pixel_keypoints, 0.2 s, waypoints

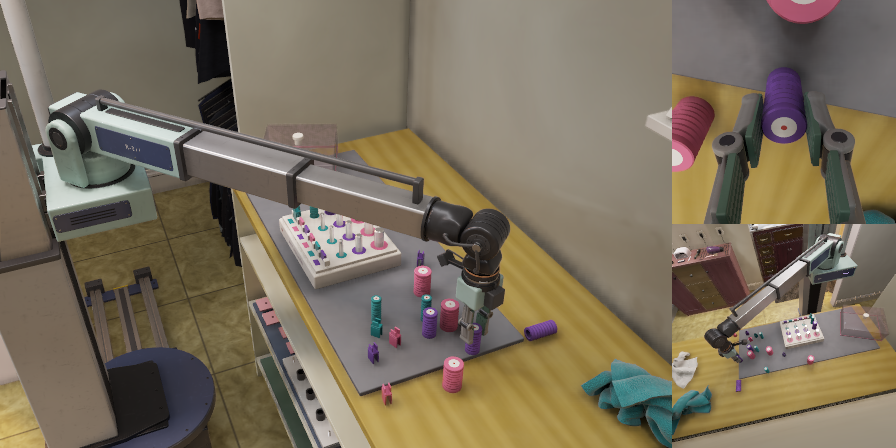R 267 205 1326, 3 82 57, 80 -36 48, 28. Base. Camera 1854, -3 -82 -57

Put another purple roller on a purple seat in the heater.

R642582497629661499644647496 B500499500
